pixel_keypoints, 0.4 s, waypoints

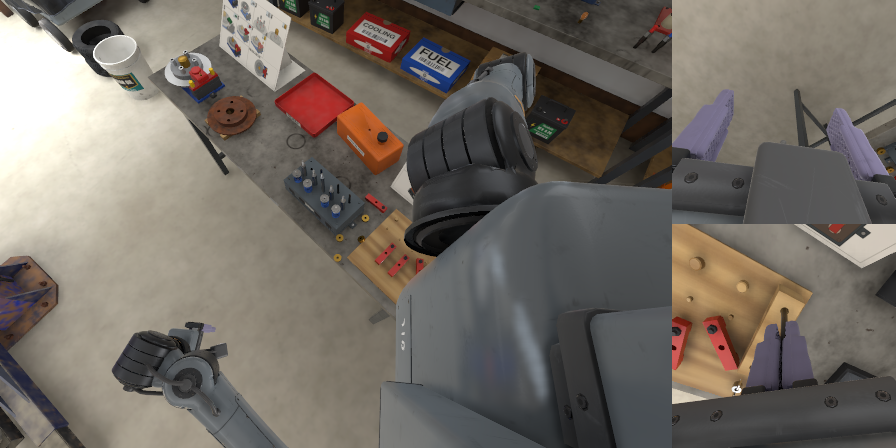R 398 98 937, 1 38 93, 99 10 -5, 7. L -301 292 659, 0 38 93, 9 -92 37, 94. Base. Head -85 68. Camera 1021, 0 -38 -93

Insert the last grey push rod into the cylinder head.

R644512439623533446629534447
